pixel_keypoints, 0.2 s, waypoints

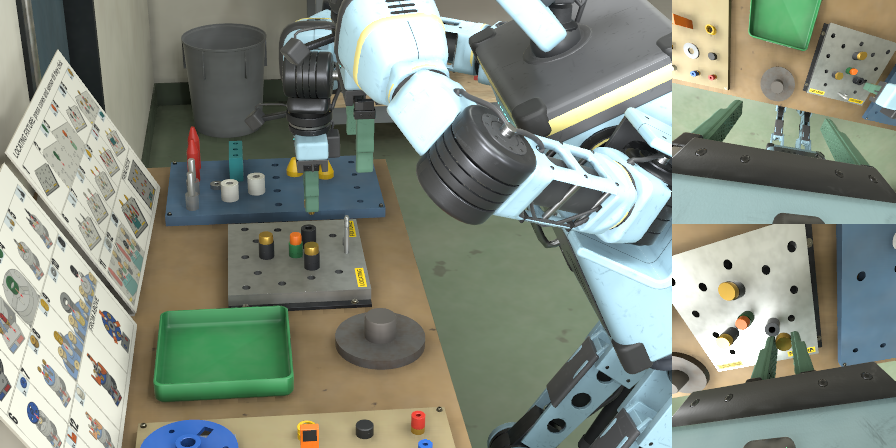R -39 -38 1759, 1 88 47, -9 -46 88, 20. L 30 -104 1436, 0 89 46, -9 -46 88, 110. Base. Camera 855, 0 -89 -46

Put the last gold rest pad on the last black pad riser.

R470370493472479498471470488 L523245500 B500500500
